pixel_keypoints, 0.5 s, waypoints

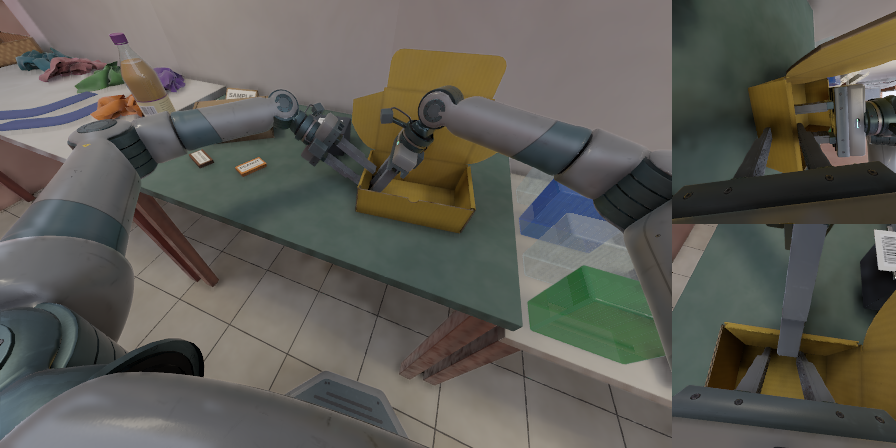R 105 -100 665, -40 50 77, 28 -73 62, 46. L 77 -135 637, 80 53 27, 53 -42 -74, 46. Base. Head 17 49. Camera 463, 0 -65 -76

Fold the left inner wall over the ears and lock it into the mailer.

R556399504530455502534434503 L493389511535419514522438504 B501500500
